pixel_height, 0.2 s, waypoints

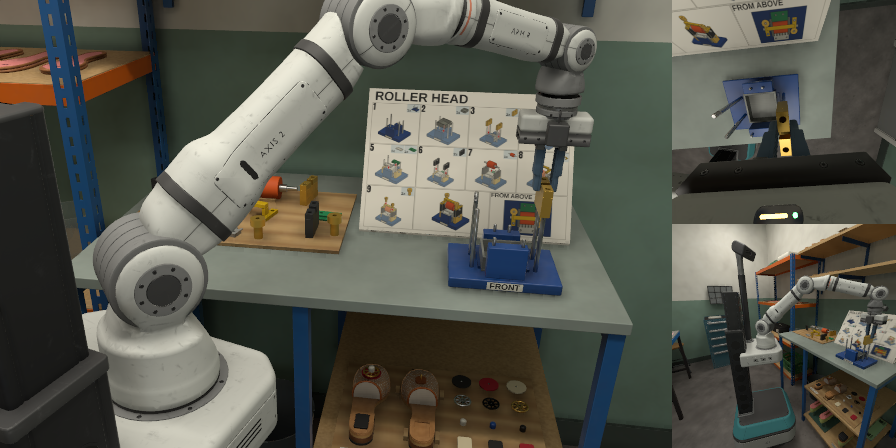R 357 372 996, 0 100 0, 99 0 -15, 16. Base. Camera 547, 0 41 91, 100 -1 0

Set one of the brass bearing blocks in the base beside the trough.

R542195152500500500484 B500500500
